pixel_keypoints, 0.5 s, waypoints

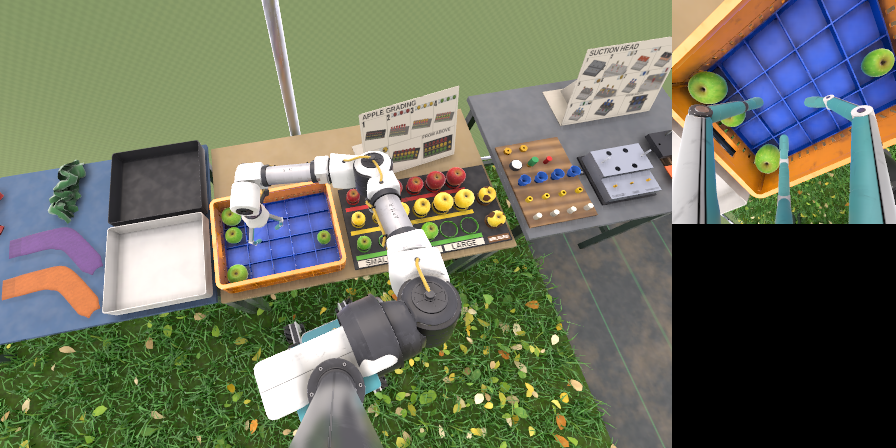R -258 19 1172, -3 30 95, 63 75 -21, 72, tips 0 -42 199, 37 21 199, -37 21 199. Base. Camera 1253, 0 -36 -93

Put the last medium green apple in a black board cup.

R383491510382491507401520511t500500500i500500500m500500500 B500500500
